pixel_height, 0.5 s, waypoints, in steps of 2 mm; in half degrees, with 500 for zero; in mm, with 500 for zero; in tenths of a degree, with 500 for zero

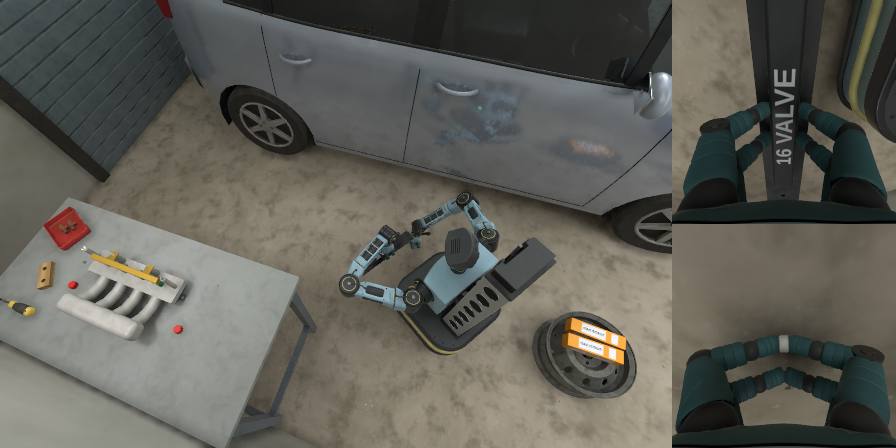R 369 1949 890, 0 100 1, 8 1 -100, 2, tips 19 -9 109, 19 9 108, -19 6 108, -19 -6 108. L 152 1633 692, 0 100 0, 59 0 -81, 23, tips 18 20 130, 19 -20 130, -19 -20 130, -19 20 130. Base. Camera 1950, -6 88 47, 100 6 0

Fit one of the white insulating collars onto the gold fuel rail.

R424226091499443499498t500503497i500494497m500497498r500503498 L383251159500500500485t500479492i500536478m500535480r500466481 B500500500
